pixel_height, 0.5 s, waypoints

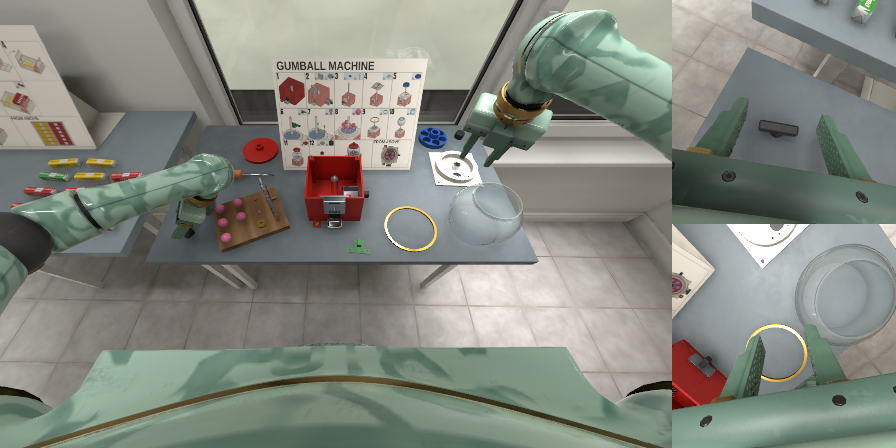R 301 339 365, 10 98 18, 87 0 -49, 40. L -405 498 296, -70 70 -15, -21 0 98, 68. Base. Head 0 60. Camera 560, 0 86 50, 100 0 0

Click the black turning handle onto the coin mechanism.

R476155221 L188229021500498500500 B500500500
